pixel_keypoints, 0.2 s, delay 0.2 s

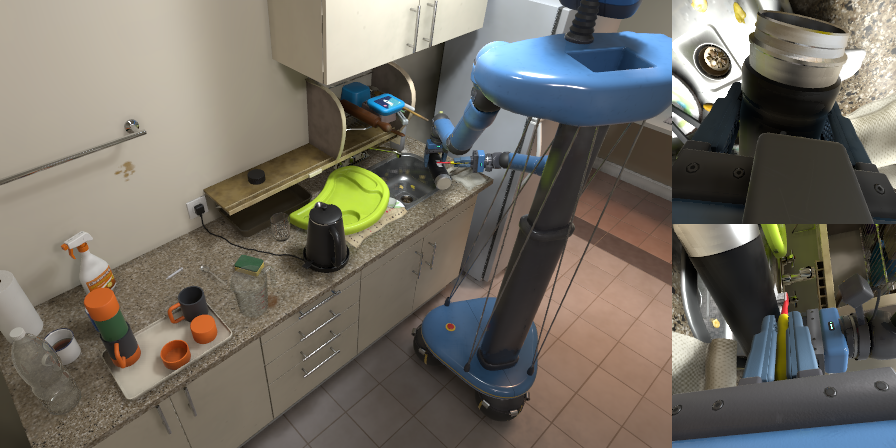R 555 -284 2206, -99 3 14, -11 -76 -64, 11. L 473 -292 2305, 0 76 65, 100 -6 7, 74. Base. Camera 2167, 0 -76 -65

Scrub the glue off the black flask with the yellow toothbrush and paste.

R644403505617407503618403507 L600376501604407501588409501 B501500500
